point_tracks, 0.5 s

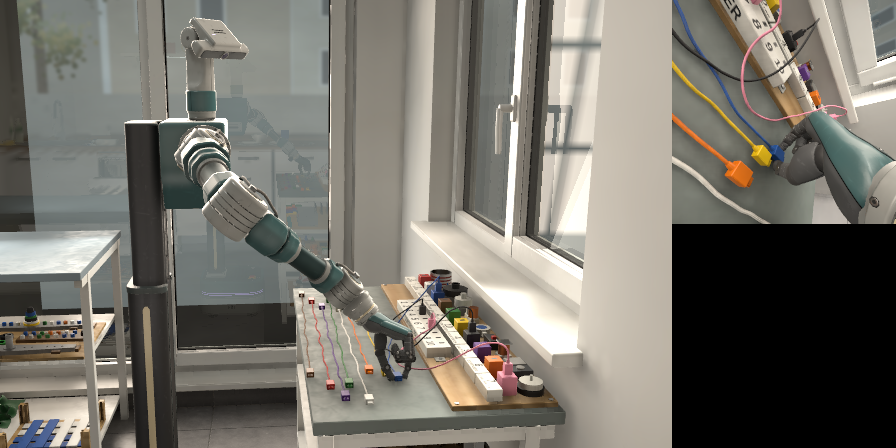R 134 324 1503, 11 98 -17, 98 -8 18, 7, tips 13 31 125, 15 62 125, 6 43 74, -10 40 66, -21 39 60. Base. Camera 1434, 1 -98 -20
0: (390.2, 316.9, 1.524)
1: (390.9, 373.1, 1.501)
2: (402.8, 371.7, 1.506)
3: (0.013, 0.031, 0.125)
4: (0.015, 0.062, 0.125)
5: (0.006, 0.043, 0.074)
6: (-0.010, 0.040, 0.066)
7: (-0.021, 0.039, 0.060)
base: (0.000, 0.000, 0.000)

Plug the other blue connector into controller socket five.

0: (390.0, 318.1, 1.523)
1: (392.3, 374.1, 1.501)
2: (401.2, 373.1, 1.505)
3: (0.016, 0.044, 0.121)
4: (0.018, 0.049, 0.122)
5: (0.006, 0.043, 0.071)
6: (-0.010, 0.040, 0.063)
7: (-0.021, 0.039, 0.057)
